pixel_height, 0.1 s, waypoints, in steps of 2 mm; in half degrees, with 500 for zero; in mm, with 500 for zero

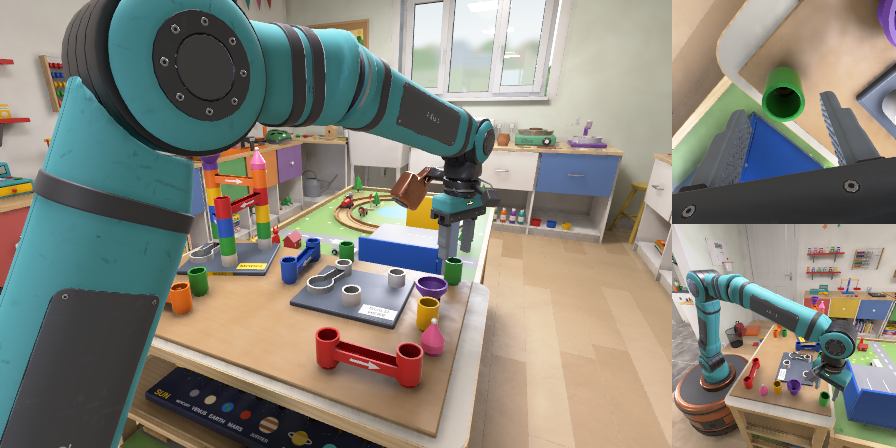R 243 304 695, 0 100 0, -85 0 -53, 56. Camera 1151, -1 33 94, 100 2 0

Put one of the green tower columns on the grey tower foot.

R452268402500501501500
